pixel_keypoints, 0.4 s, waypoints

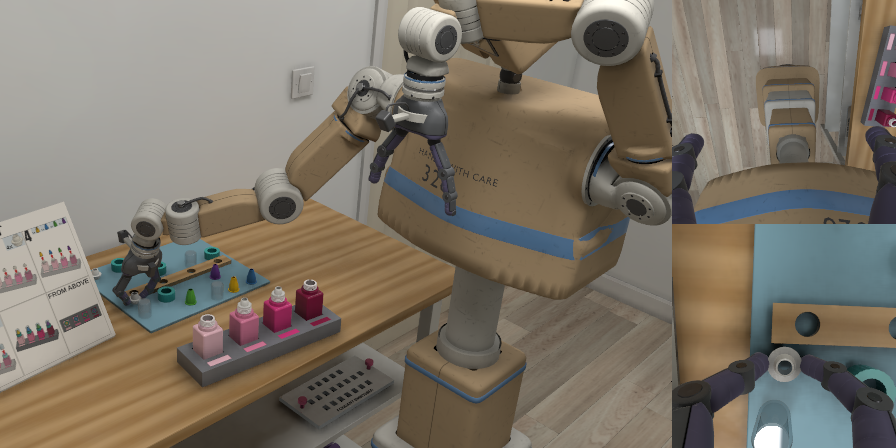R -450 163 1753, -29 73 61, 70 -27 66, 23, tips 0 -20 146, 0 20 146. L 114 -51 1187, -7 90 44, -71 -35 61, 126, tips 0 75 146, 0 -74 147. Base. Camera 973, 7 -90 -44

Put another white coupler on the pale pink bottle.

R314532483299594485310586481t500507498i500491498 L583335500 B500500500
